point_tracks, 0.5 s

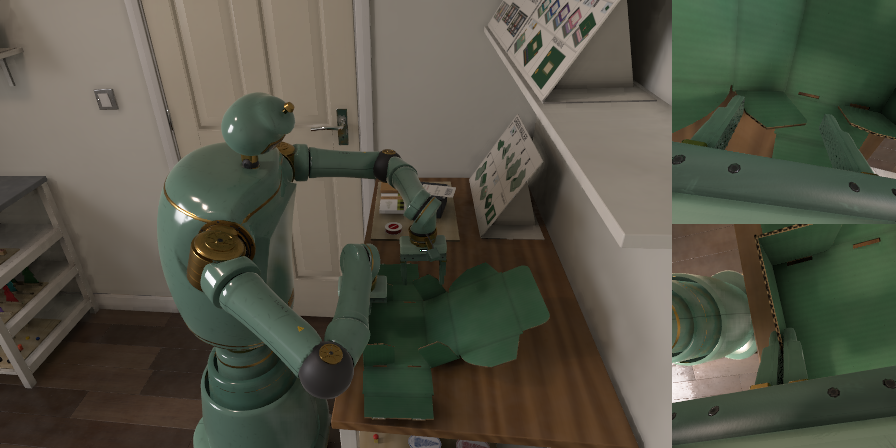R 72 212 1194, 10 63 77, 99 -2 -12, 3. L 225 142 1242, 10 86 51, -99 4 13, 82. Base. Camera 845, -7 -86 -51
0: (361.2, 282.6, 1.102)
1: (359.7, 308.5, 1.196)
2: (368.8, 308.5, 1.193)
10: (421.8, 239.2, 1.181)
11: (402.1, 278.6, 1.249)
12: (442.3, 277.7, 1.236)
base: (0.000, 0.000, 0.000)

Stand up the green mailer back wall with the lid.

0: (361.7, 285.5, 1.106)
1: (360.6, 311.2, 1.199)
2: (368.6, 311.3, 1.197)
10: (398.7, 238.6, 1.185)
11: (380.2, 277.5, 1.253)
12: (417.7, 277.5, 1.241)
